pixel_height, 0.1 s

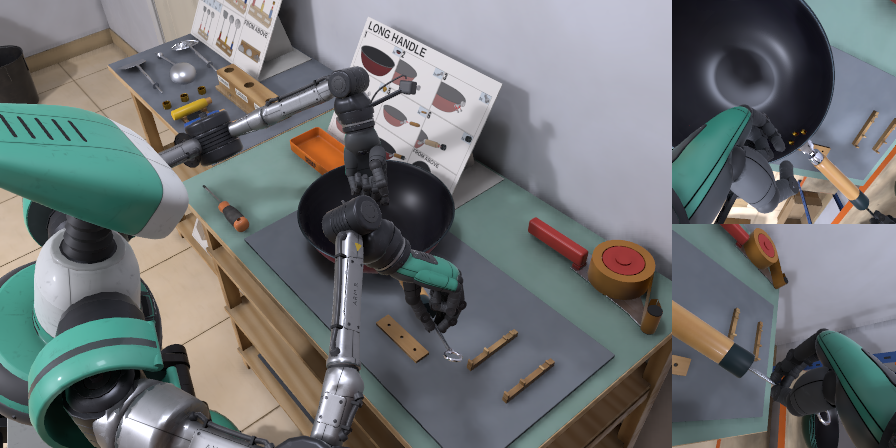R 87 768 602, 8 94 -33, 97 0 23, 1, tips 15 37 124, 23 53 126, 6 53 125, -10 43 56, -22 41 51. L 26 766 874, 16 37 -91, -5 -92 -39, 5, tips 18 -32 107, 18 -62 108, 6 -44 74, -10 -41 66, -21 -39 60. Base. Camera 952, -5 68 73, 100 8 0

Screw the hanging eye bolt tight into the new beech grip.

R432315179500500500499t501510497i499495498m500496498r500500500l500500500 L384201186500500500499t500500500i500500500m500500500r500501500l500500500 B500500500
